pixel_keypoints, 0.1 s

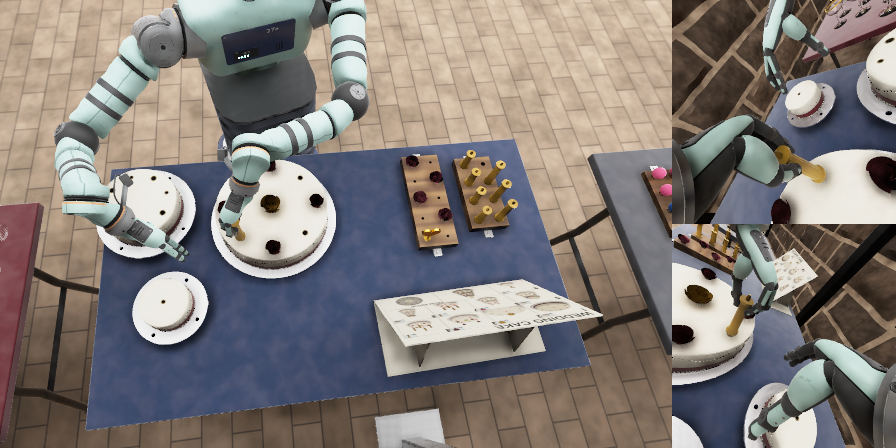R -384 45 966, 2 30 96, 85 50 -18, 81, tips 13 -10 103, 18 89 104, 3 90 105. L -241 0 1008, -8 39 92, 39 -83 39, 12, tips 14 -26 104, 18 -51 105, 3 -50 105. Base. Camera 1117, 5 -39 -92

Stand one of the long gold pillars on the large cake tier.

R308506500315511500349545500t500500500i500500500 L392469512401496509397506513t501484494i499512496m500504498 B500500500
